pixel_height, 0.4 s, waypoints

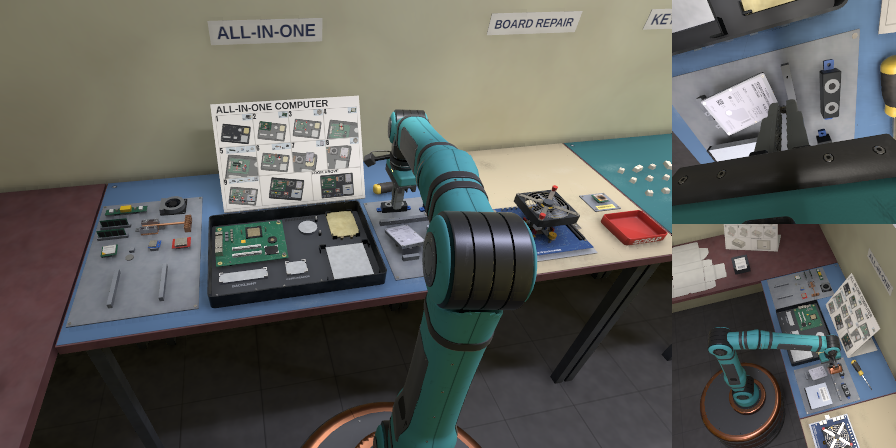R 186 704 914, 0 100 0, -21 0 98, 8. Camera 786, 2 65 76, 100 -3 0

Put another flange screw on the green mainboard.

R337214083500500501497
